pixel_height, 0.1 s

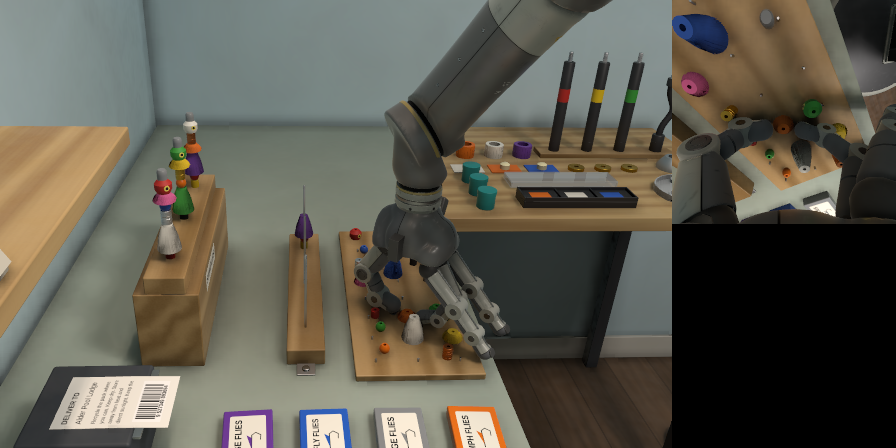R 115 533 762, 0 100 0, 85 0 -53, 26, tips 0 -26 157, 30 124 157, 0 23 160, -30 125 157. Camera 538, 1 45 89, 100 -2 0

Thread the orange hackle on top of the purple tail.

R407316003500500500499t500500500i500500500m500500500r500500500
